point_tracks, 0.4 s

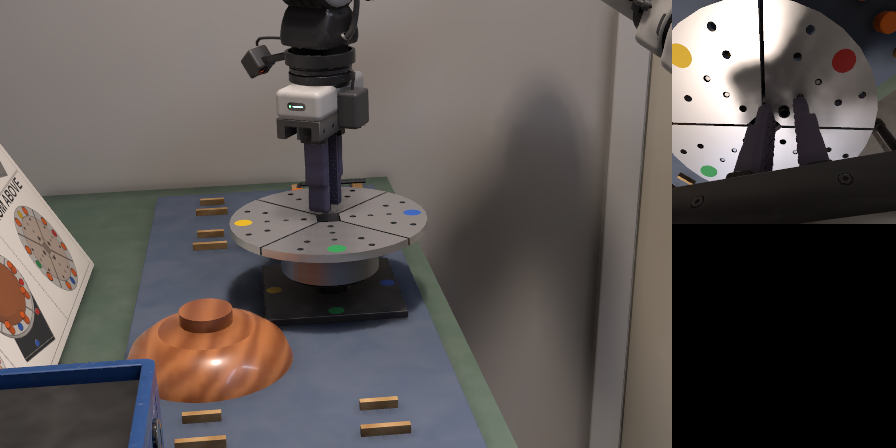R -11 -29 1047, 3 94 34, 41 -32 85, 18. Camera 446, -3 -94 -35
0: (320.0, 79.9, 1.006)
1: (316.4, 200.3, 1.031)
2: (331.8, 189.5, 1.063)

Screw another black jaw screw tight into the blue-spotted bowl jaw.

0: (322.2, 64.8, 1.008)
1: (319.6, 186.1, 1.031)
2: (333.0, 174.3, 1.067)
